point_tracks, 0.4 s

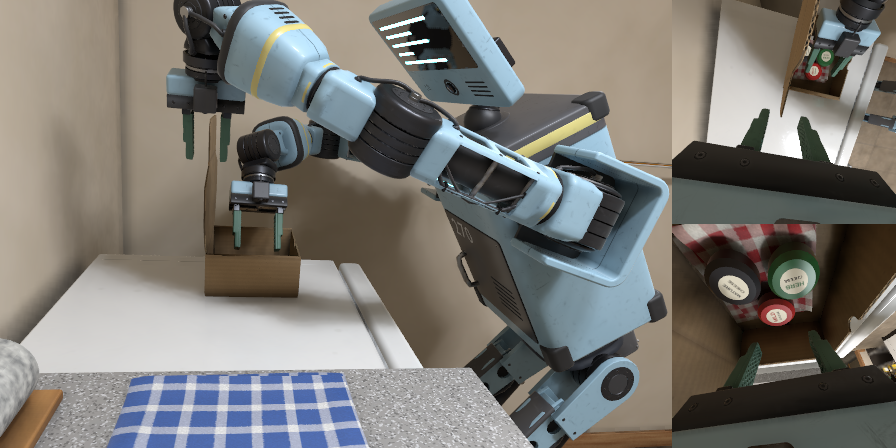R -153 38 974, 4 94 -34, 96 6 28, 66. L -205 -115 793, -14 86 49, 98 5 18, 40. Base. Camera 1225, 9 -96 -25
0: (257.4, 186.2, 1.014)
1: (233.9, 241.5, 0.962)
2: (278.4, 243.8, 0.986)
10: (206.8, 74.4, 0.735)
11: (225.4, 152.1, 0.799)
12: (186.2, 149.1, 0.788)
base: (0.000, 0.000, 0.000)

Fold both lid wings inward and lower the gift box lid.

0: (257.9, 183.9, 1.013)
1: (239.0, 238.7, 0.952)
2: (279.6, 242.6, 0.999)
10: (206.6, 74.6, 0.735)
11: (225.2, 152.2, 0.799)
12: (186.0, 149.2, 0.788)
